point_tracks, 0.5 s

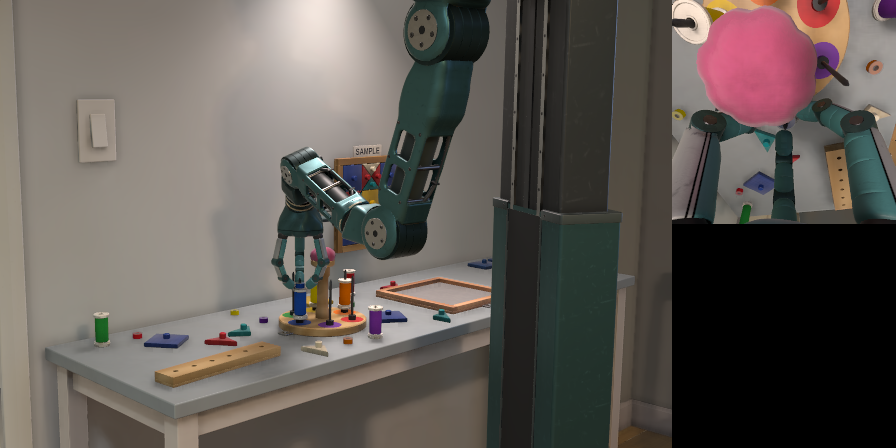R -72 112 1806, -1 99 15, 6 15 -99, 26, tips 0 -21 152, 19 11 152, -18 11 153. Base. Camera 481, 1 -99 -15
0: (299.4, 219.8, 1.789)
1: (298.7, 276.9, 1.829)
2: (299.1, 281.7, 1.784)
3: (0.000, -0.021, 0.152)
4: (0.019, 0.011, 0.152)
5: (-0.018, 0.011, 0.153)
base: (0.000, 0.000, 0.000)

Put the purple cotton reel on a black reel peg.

0: (294.8, 205.5, 1.765)
1: (294.2, 263.3, 1.809)
2: (294.5, 268.6, 1.757)
3: (0.000, -0.026, 0.152)
4: (0.022, 0.013, 0.152)
5: (-0.023, 0.013, 0.153)
